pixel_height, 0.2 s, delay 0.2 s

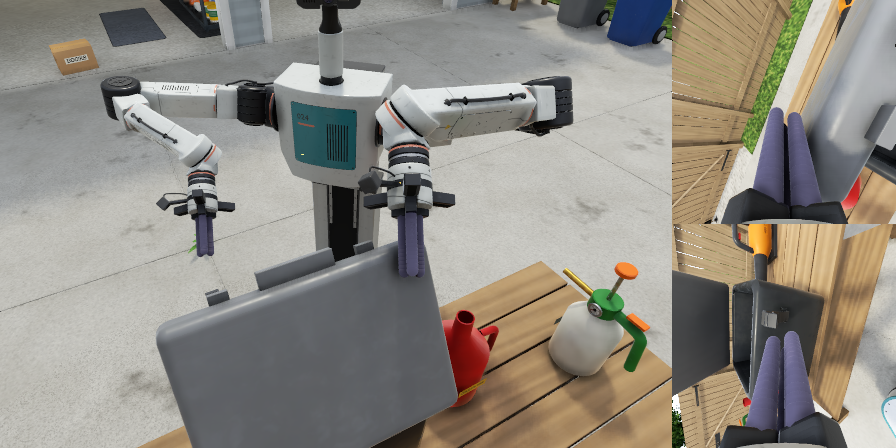R -309 711 719, 12 54 -83, -92 38 11, 9. L 108 480 444, -1 59 -81, -81 47 36, 8. Camera 1056, -1 66 75, 100 1 0

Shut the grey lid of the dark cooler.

R205261324500503498491 L356269537500515503492
